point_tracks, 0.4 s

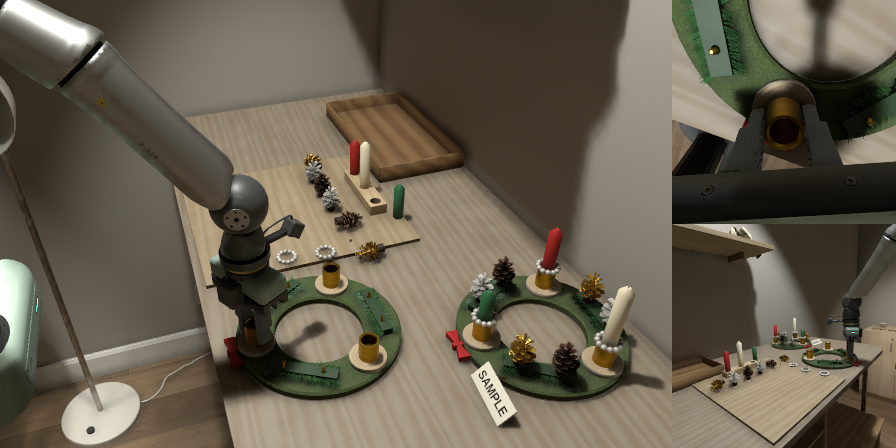R -122 157 893, 2 82 57, 75 37 -55, 29. Camera 1572, -1 -82 -57
0: (245.7, 265.5, 0.824)
1: (242.8, 320.1, 0.906)
2: (265.1, 335.4, 0.879)

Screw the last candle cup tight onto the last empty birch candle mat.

0: (245.0, 265.6, 0.823)
1: (255.0, 317.1, 0.911)
2: (251.3, 339.0, 0.873)
